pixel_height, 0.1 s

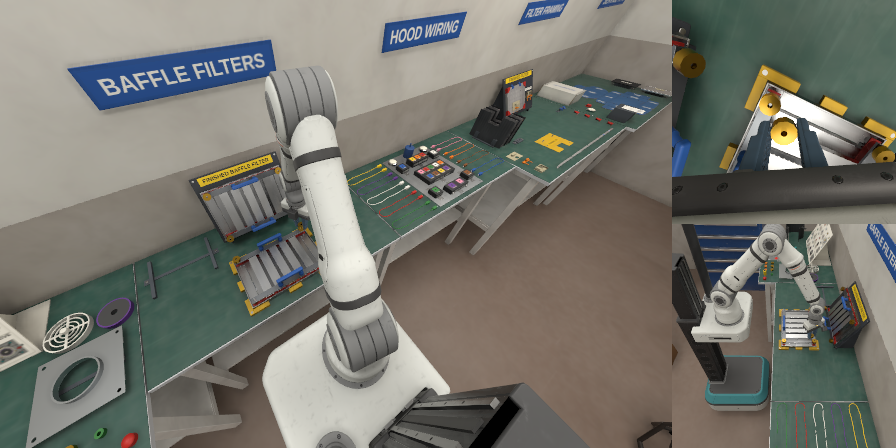R -136 675 560, 0 100 1, 91 0 -42, 26. Base. Camera 769, 0 77 64, 100 0 0

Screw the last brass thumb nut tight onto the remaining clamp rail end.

R293233094499481500494
